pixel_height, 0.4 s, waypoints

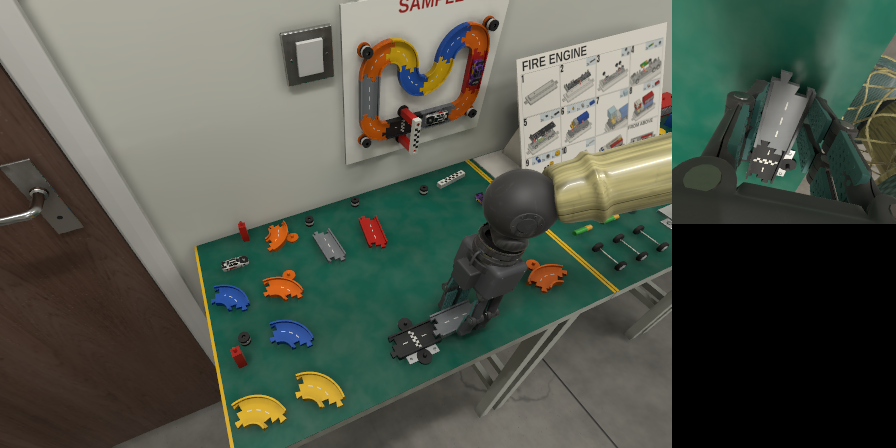R 186 549 317, -12 99 -6, 39 -1 -92, 40. Base. Camera 583, -4 72 69, 100 5 0

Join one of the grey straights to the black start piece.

R462311027500500500496 B500500500
